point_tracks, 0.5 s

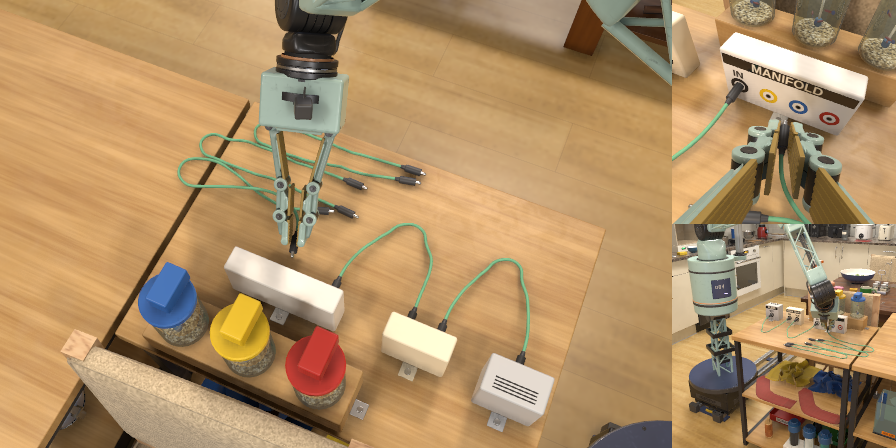R -64 8 1089, -9 94 32, -99 -12 9, 11. Base. Camera 1795, -3 -44 -90
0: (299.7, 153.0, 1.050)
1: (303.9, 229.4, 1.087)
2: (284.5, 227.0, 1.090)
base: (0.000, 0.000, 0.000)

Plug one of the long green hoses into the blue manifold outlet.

0: (311.4, 169.4, 1.045)
1: (297.3, 243.0, 1.085)
2: (285.7, 238.4, 1.089)
